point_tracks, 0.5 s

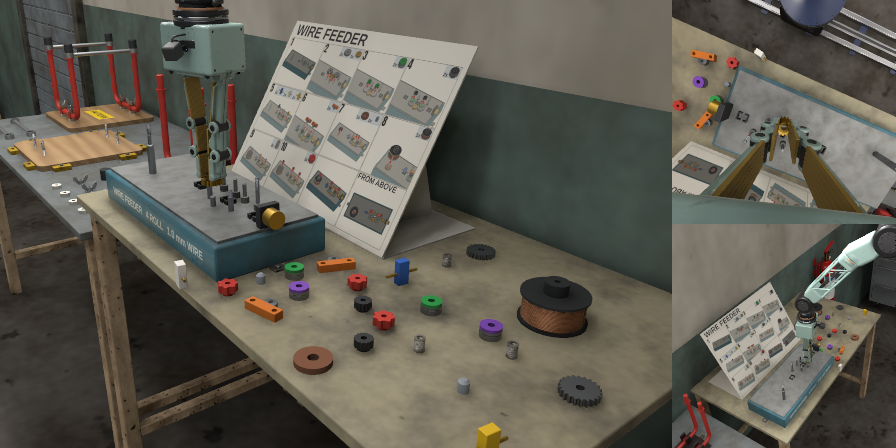R -221 -105 1135, -1 93 36, -80 -22 56, 19. Base. Camera 1308, 1 -92 -38
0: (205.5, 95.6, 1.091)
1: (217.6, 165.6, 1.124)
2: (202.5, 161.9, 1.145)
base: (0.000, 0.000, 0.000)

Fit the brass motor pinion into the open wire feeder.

0: (205.1, 102.5, 1.097)
1: (213.6, 170.8, 1.137)
2: (205.8, 168.7, 1.148)
